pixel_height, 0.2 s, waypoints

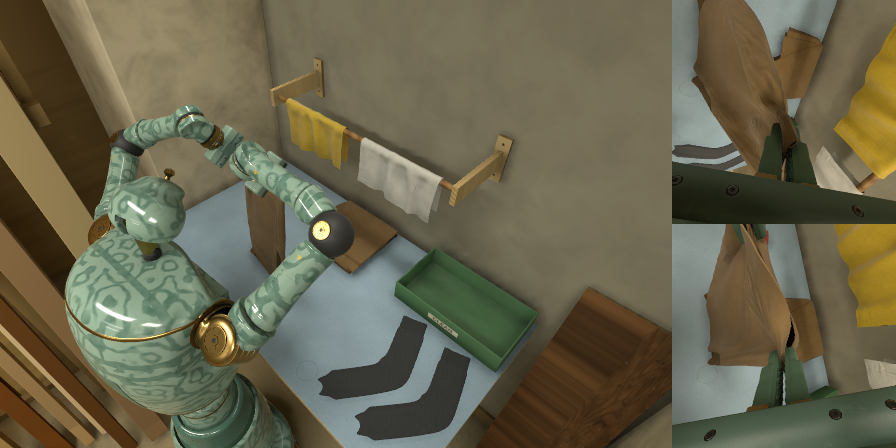R -182 716 888, 16 80 57, 61 -54 58, 5. L -281 719 986, 58 80 16, 59 -54 59, 6. Base. Camera 1158, -2 70 71, 100 2 0

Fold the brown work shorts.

R269179472502500497495 L239159469502500498498 B500500500
